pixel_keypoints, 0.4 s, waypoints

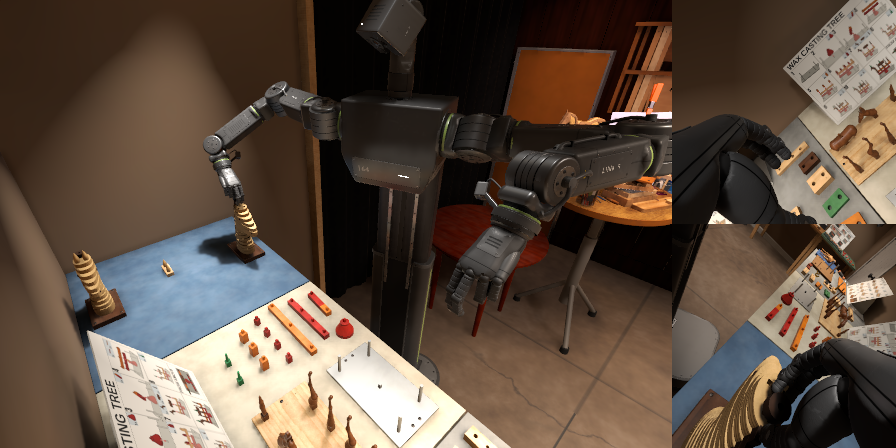R -363 -90 1269, 1 86 51, 60 40 -69, 26, tips 11 20 104, 20 59 105, 5 58 105, -8 34 51, -18 34 45. L 204 112 530, 2 86 51, 80 -32 51, 53, tips 12 -7 105, 20 -72 105, 5 -72 105, -8 -33 55, -18 -33 50. Base. Camera 789, -2 -86 -51

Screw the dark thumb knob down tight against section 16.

R395417498396463488405464508t501505500i500501500m500501501r500500504l500499504 L647508500644594498618622502t500500500i500500500m500500500r500500500l500500499 B500500500
